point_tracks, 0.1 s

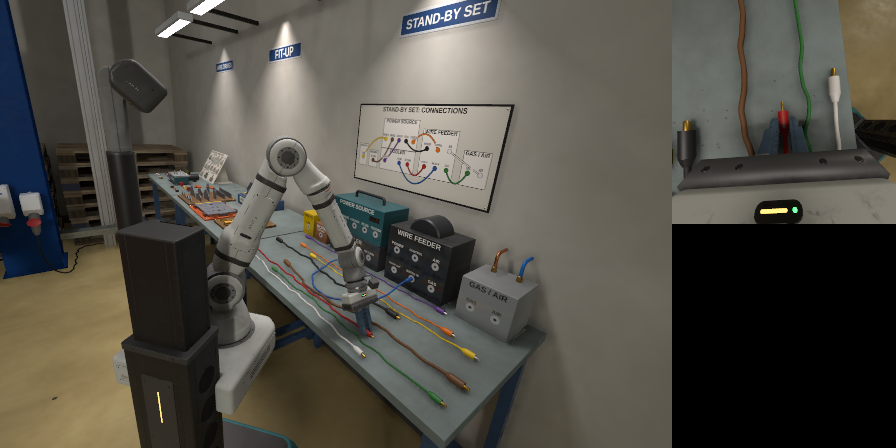R 93 326 953, 21 98 -5, -77 13 -62, 14. Base. Camera 616, 7 -95 -31
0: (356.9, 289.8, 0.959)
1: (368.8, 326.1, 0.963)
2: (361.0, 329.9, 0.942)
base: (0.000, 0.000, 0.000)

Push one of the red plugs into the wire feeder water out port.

0: (357.0, 288.1, 0.957)
1: (367.4, 325.3, 0.957)
2: (362.8, 327.5, 0.945)
